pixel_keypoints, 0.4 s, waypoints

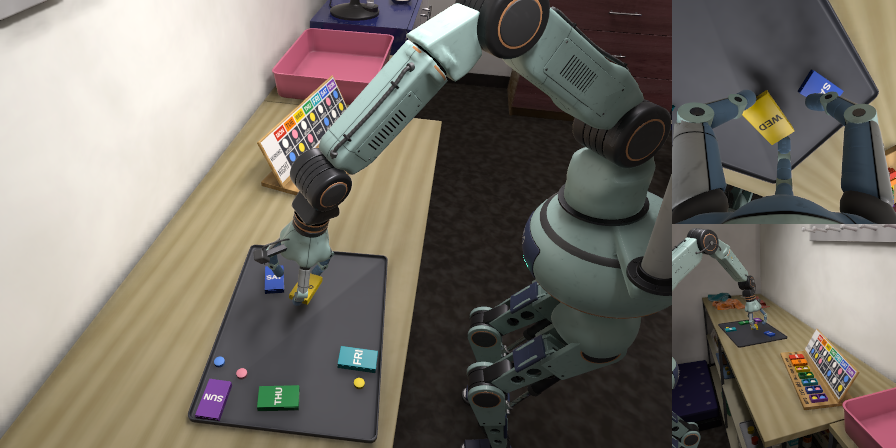R -75 105 930, -20 69 70, -10 -72 69, 67, tips 0 -44 146, 31 18 145, -39 23 147. Base. Camera 741, 0 -77 -64

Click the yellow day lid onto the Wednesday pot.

R481419604481506600464474577t500505499i500500500m506492499 B500500500
